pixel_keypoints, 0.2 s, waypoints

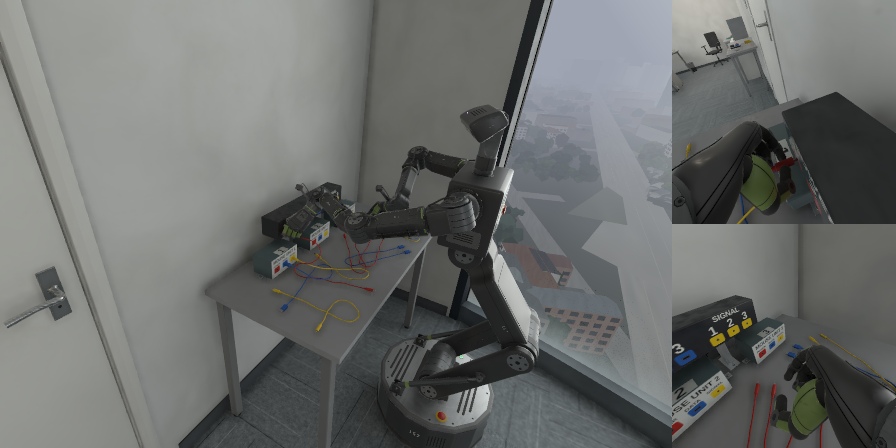R 145 -31 1618, -67 60 45, 18 -45 87, 12, tips 17 28 107, 18 66 108, 6 44 74, -10 40 66, -22 39 60. L -199 49 1453, -39 70 60, 52 -37 77, 1, tips 18 -35 106, 19 -57 107, 7 -45 64, -10 -43 57, -22 -41 52. Base. Camera 1609, 5 -89 -46

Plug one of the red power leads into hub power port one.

R549465500530490504530487496t500500500i500500500m500500500r500500500l500500500 L461486500453516498451516503t501494497i501506497m500500499r500500499l501499499 B500500500
